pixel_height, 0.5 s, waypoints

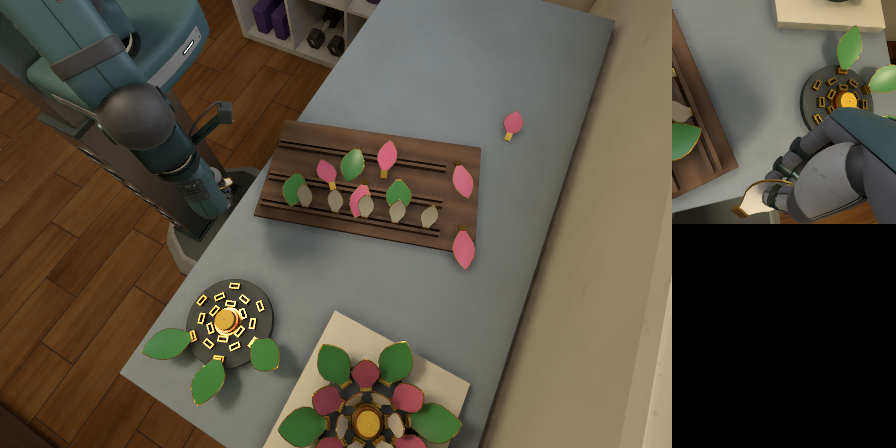R -229 523 294, -14 80 59, 17 61 -78, 0, tips 16 40 124, 21 54 125, 4 55 125. Base. Camera 710, -4 92 39, 100 4 0

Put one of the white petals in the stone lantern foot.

R205221183499619500500t501505498i500496499m500498499
